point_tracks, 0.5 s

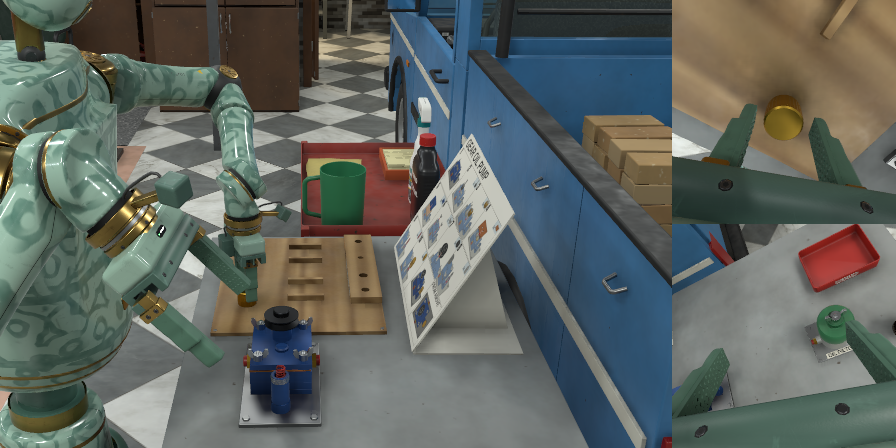R -114 92 826, 67 68 30, -12 50 -86, 110. L -168 120 1534, 0 91 41, 39 38 -84, 50. Base. Camera 763, 1 -92 -40
0: (133.8, 234.2, 0.789)
1: (236.9, 277.9, 0.881)
2: (206.0, 355.0, 0.770)
10: (242.7, 228.8, 1.485)
11: (251.3, 295.4, 1.505)
12: (240.3, 278.7, 1.564)
base: (0.000, 0.000, 0.000)

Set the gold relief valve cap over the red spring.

0: (133.5, 234.0, 0.790)
1: (236.6, 277.6, 0.881)
2: (205.7, 354.7, 0.770)
10: (242.7, 235.1, 1.490)
11: (251.3, 301.3, 1.510)
12: (240.4, 284.6, 1.569)
